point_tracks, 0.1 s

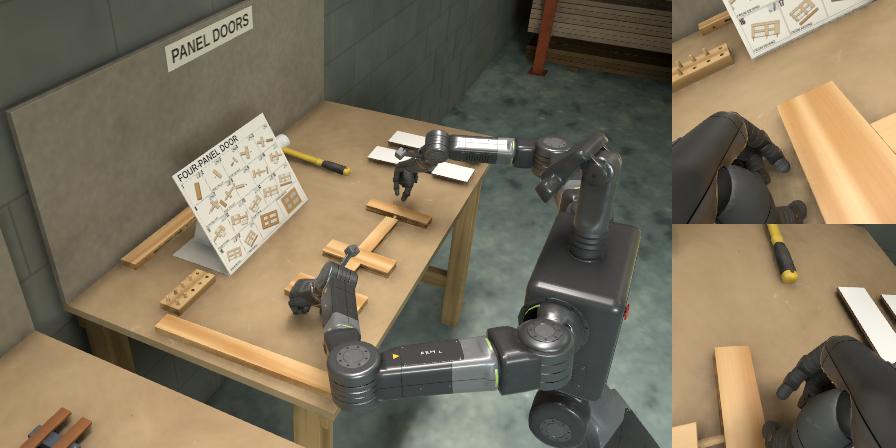R 194 -89 1966, -15 88 45, -39 -47 79, 12, tips 16 27 124, 16 65 125, 6 43 74, -10 40 66, -21 39 60. L -53 205 1612, 14 63 76, 87 28 -40, 17, tips 15 -24 124, 15 -69 125, 6 -43 75, -10 -40 66, -21 -39 60. Base. Camera 1100, 1 -82 -57
0: (407.7, 156.1, 1.912)
1: (402.3, 195.7, 1.954)
2: (397.2, 191.0, 1.979)
3: (0.016, 0.027, 0.124)
4: (0.016, 0.065, 0.125)
5: (0.006, 0.043, 0.074)
6: (-0.010, 0.040, 0.066)
7: (-0.021, 0.039, 0.060)
10: (304.4, 278.9, 1.521)
11: (319.7, 309.2, 1.605)
12: (306.8, 304.2, 1.619)
13: (0.015, -0.024, 0.124)
14: (0.015, -0.069, 0.125)
15: (0.006, -0.043, 0.075)
16: (-0.010, -0.040, 0.066)
17: (-0.021, -0.039, 0.060)
base: (0.000, 0.000, 0.000)

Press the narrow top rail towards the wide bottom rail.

0: (409.1, 155.4, 1.919)
1: (404.6, 195.5, 1.956)
2: (397.0, 190.5, 1.982)
3: (0.015, 0.024, 0.124)
4: (0.016, 0.069, 0.125)
5: (0.006, 0.043, 0.075)
10: (304.3, 279.0, 1.521)
11: (319.6, 309.3, 1.604)
12: (306.7, 304.3, 1.619)
14: (0.014, -0.069, 0.125)
16: (-0.010, -0.040, 0.067)
17: (-0.021, -0.039, 0.059)
